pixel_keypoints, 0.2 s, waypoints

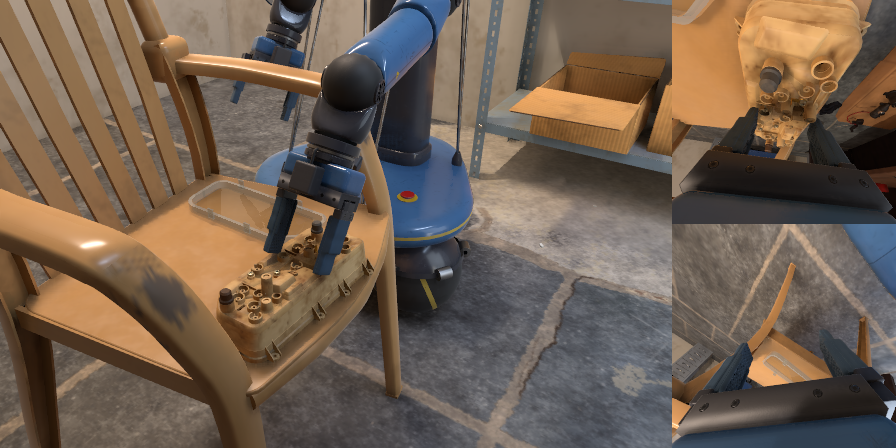R -147 -231 1120, -32 94 13, 88 25 40, 94. L -48 38 729, -31 95 9, 81 31 -49, 70. Camera 905, 0 -86 -52

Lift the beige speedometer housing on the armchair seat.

R443233498397308499451336499 L489394493487546497438516491
